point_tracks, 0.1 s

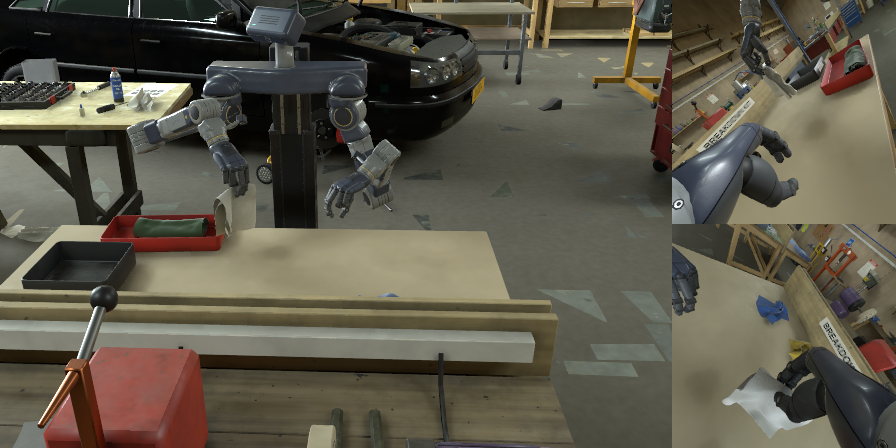R -271 -92 1827, 0 91 42, 67 31 -67, 0, tips 15 40 123, 23 55 126, 5 54 125, -10 43 56, -22 42 51. L 1 -33 1990, -27 94 22, 77 7 63, 30, tips 15 -24 125, 24 -69 125, 6 -69 125, -10 -40 66, -21 -39 60. Base. Camera 1744, -1 -90 -43
0: (234.2, 148.7, 1.776)
1: (235.1, 188.9, 1.834)
2: (239.2, 190.9, 1.821)
3: (0.015, 0.040, 0.123)
4: (0.023, 0.055, 0.126)
5: (0.005, 0.054, 0.125)
6: (-0.010, 0.043, 0.056)
7: (-0.022, 0.042, 0.051)
10: (346.3, 174.3, 1.963)
11: (341.8, 212.8, 2.006)
12: (329.0, 211.5, 1.974)
13: (0.015, -0.024, 0.125)
14: (0.024, -0.069, 0.125)
15: (0.006, -0.069, 0.125)
16: (-0.010, -0.040, 0.066)
17: (-0.021, -0.039, 0.060)
base: (0.000, 0.000, 0.000)

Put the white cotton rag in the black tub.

0: (235.2, 148.6, 1.776)
1: (236.0, 188.9, 1.834)
2: (240.1, 190.9, 1.820)
3: (0.018, 0.061, 0.114)
4: (0.020, 0.042, 0.120)
5: (0.005, 0.043, 0.119)
7: (-0.021, 0.042, 0.051)
10: (347.1, 174.4, 1.963)
11: (342.5, 213.0, 2.006)
12: (329.8, 211.6, 1.974)
15: (0.006, -0.070, 0.125)
16: (-0.010, -0.040, 0.067)
17: (-0.021, -0.039, 0.059)
base: (0.000, -0.011, 0.000)
